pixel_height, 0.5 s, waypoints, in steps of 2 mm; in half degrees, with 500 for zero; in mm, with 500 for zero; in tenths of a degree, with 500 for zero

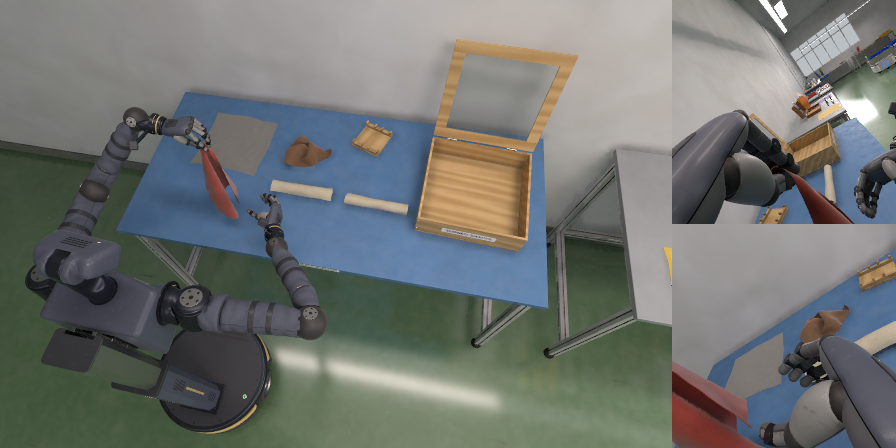R -330 1287 767, -77 32 56, 59 1 81, 55, tips 15 12 125, 21 82 125, 4 82 125, -12 82 122, -27 85 109. L -459 1058 847, 63 76 -15, -76 64 7, 0, tips 12 -41 124, 22 -49 125, 3 -50 126, -13 -47 121, -28 -49 109. Base. Camera 2341, -3 88 47, 100 4 0

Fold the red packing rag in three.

R251203524499505499476t500513500i500487500m500487500r500488500l500487500 L204146642t505483493i497512495m501505497r500500500l500500500
